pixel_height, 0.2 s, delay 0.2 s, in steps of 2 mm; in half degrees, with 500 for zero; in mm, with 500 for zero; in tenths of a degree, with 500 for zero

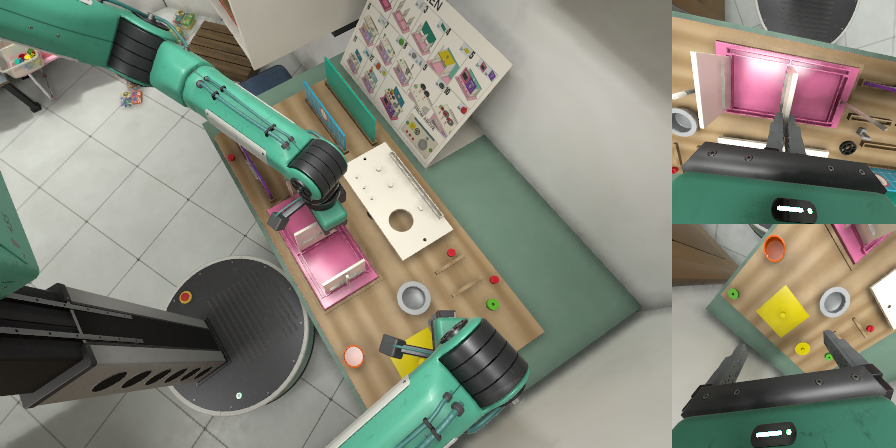R 132 629 -4, 0 100 0, 2 0 100, 110. L -64 687 265, -5 100 -3, -51 0 86, 5. Base. Camera 1620, -5 93 35, 100 6 0

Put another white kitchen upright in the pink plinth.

R438360495 L323221465500499500495 B500500500
